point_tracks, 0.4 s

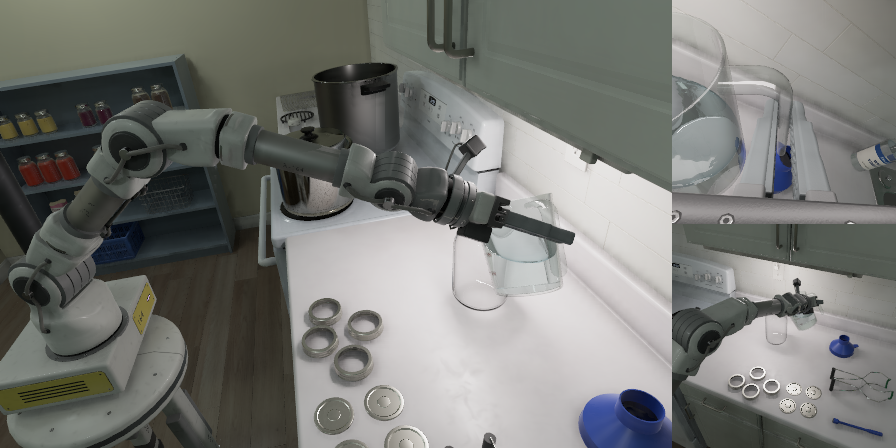R 307 16 570, 95 30 6, 6 3 -100, 10. Camera 613, -12 -85 -51
0: (477.0, 208.6, 0.563)
1: (551.9, 234.3, 0.585)
2: (564.9, 235.5, 0.556)

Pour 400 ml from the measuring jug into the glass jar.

0: (466.3, 190.0, 0.589)
1: (544.2, 215.3, 0.597)
2: (551.6, 213.7, 0.577)
